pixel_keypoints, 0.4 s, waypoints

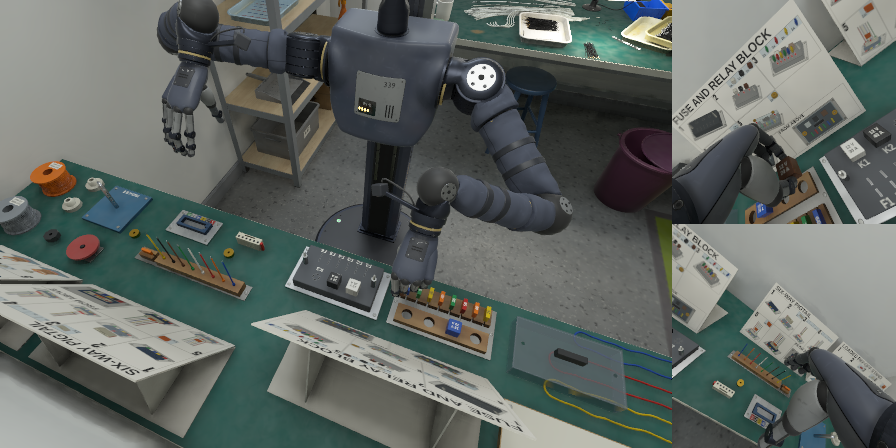R -279 -192 752, 1 62 79, -37 73 -57, 96, tips 15 -12 123, 21 106 124, 4 106 125, -13 107 122, -28 104 102. L 132 126 735, 1 62 79, 37 -73 57, 12, tips 15 -28 124, 15 -65 125, 6 -45 63, -10 -41 57, -22 -42 51. Base. Camera 796, -2 -62 -79

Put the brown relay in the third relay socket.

R349286500384342500352390500 L520517536519560527516571537t501484495i503516495m500500500r499499499l501501501 B501500500
